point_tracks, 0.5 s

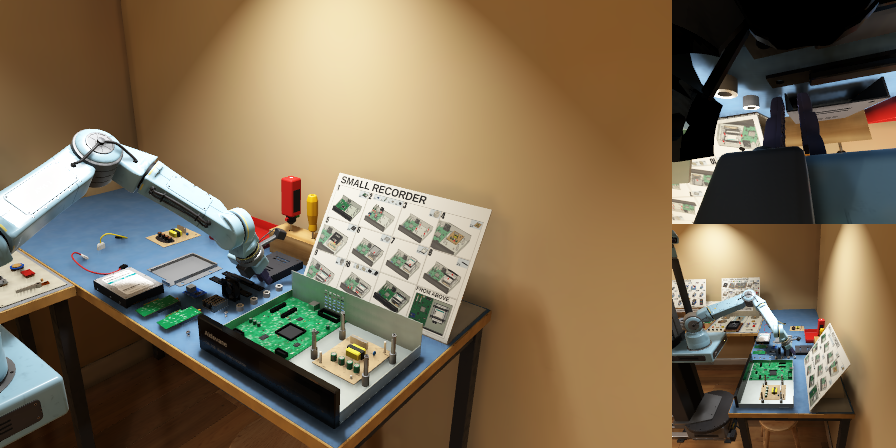R -176 139 1368, 31 66 68, -77 -24 59, 14. Base. Camera 656, 2 -93 -37
0: (245.2, 247.9, 1.287)
1: (270.0, 279.9, 1.358)
2: (260.6, 275.9, 1.378)
base: (0.000, 0.000, 0.000)

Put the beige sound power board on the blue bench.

0: (245.4, 234.9, 1.206)
1: (274.1, 274.9, 1.263)
2: (254.3, 266.7, 1.303)
